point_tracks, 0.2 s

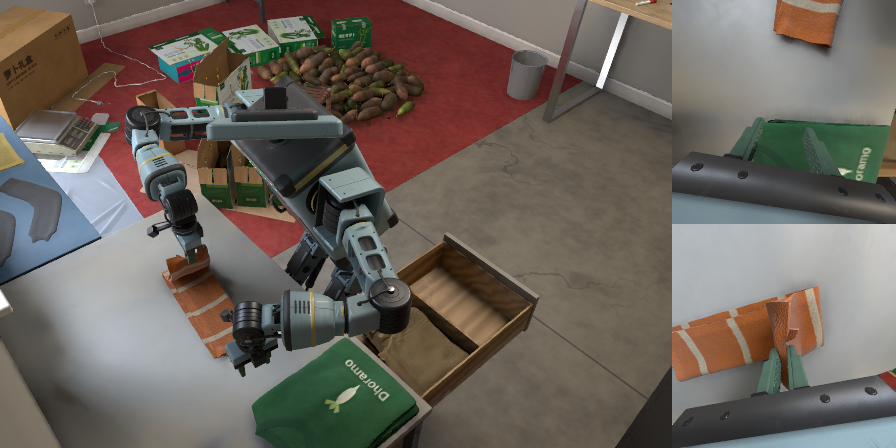R -420 95 1731, -6 69 72, -53 -63 56, 11. L -198 341 1456, -5 62 78, 85 -39 36, 55. Base. Camera 1558, 2 -74 -68
0: (183.9, 227.4, 1.645)
1: (191.2, 259.6, 1.723)
2: (187.0, 252.6, 1.740)
10: (250.4, 340.5, 1.362)
11: (267.0, 356.5, 1.469)
12: (239.3, 371.1, 1.442)
base: (0.000, 0.000, 0.000)

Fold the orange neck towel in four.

0: (188.3, 233.3, 1.632)
1: (195.4, 265.7, 1.709)
2: (191.8, 259.8, 1.724)
